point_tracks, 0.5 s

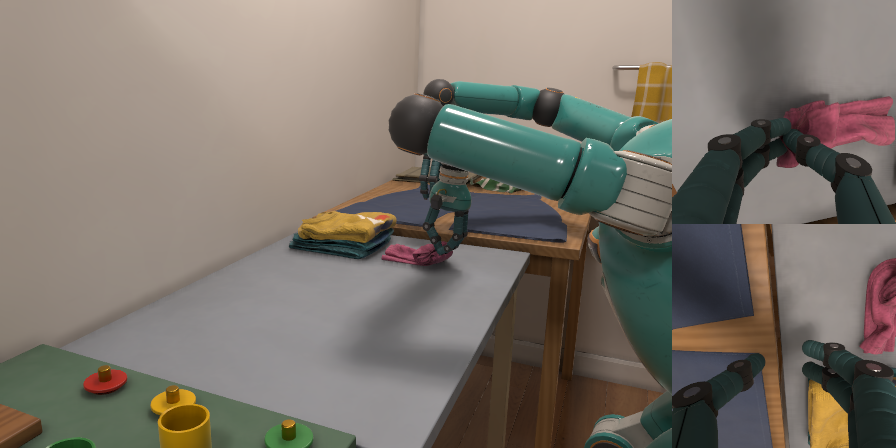R 242 -80 1438, 0 96 27, -46 24 -86, 34, tips 0 -27 145, 12 25 147, -12 25 147. L 231 50 1259, -9 95 31, -79 -25 56, 0, tips 0 8 145, 12 -2 145, -12 -3 147. Base. Camera 425, -1 -97 -26
0: (435.3, 141.9, 1.406)
1: (436.3, 188.5, 1.462)
2: (429.5, 192.6, 1.415)
3: (0.000, -0.027, 0.145)
4: (0.012, 0.025, 0.147)
5: (-0.012, 0.025, 0.147)
10: (450.0, 192.8, 1.222)
11: (437.6, 245.0, 1.264)
12: (445.9, 247.5, 1.253)
13: (0.000, 0.008, 0.145)
14: (0.012, -0.002, 0.145)
15: (-0.012, -0.003, 0.147)
base: (0.000, 0.000, 0.000)

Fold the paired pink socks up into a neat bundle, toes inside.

0: (435.4, 142.0, 1.406)
1: (436.3, 188.6, 1.462)
2: (429.5, 192.7, 1.415)
3: (0.000, -0.026, 0.145)
10: (456.6, 188.1, 1.214)
11: (444.7, 241.3, 1.254)
12: (453.3, 243.6, 1.244)
13: (0.000, -0.019, 0.128)
14: (0.012, 0.018, 0.134)
15: (-0.012, 0.020, 0.133)
